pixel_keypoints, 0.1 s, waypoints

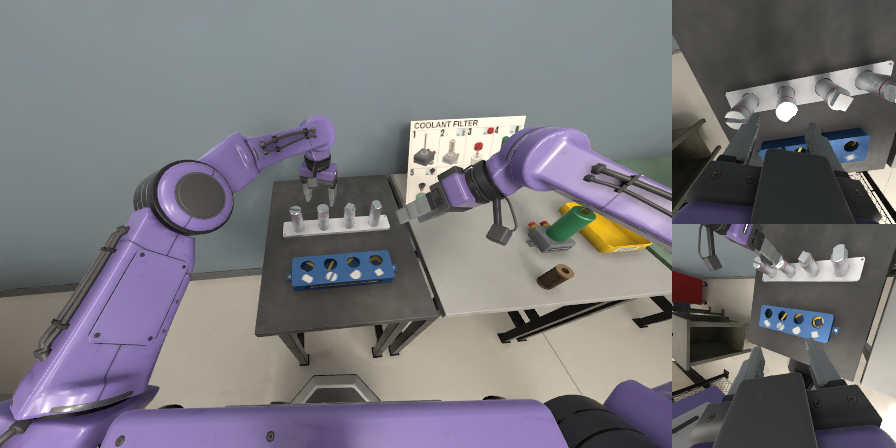R 161 -18 463, -57 35 74, 78 -3 62, 60. L -48 -79 694, 0 65 76, 96 21 -18, 66. Camera 637, 0 -63 -77

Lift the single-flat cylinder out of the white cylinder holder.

R633450532564485510581483520 L483417521498468518473460519
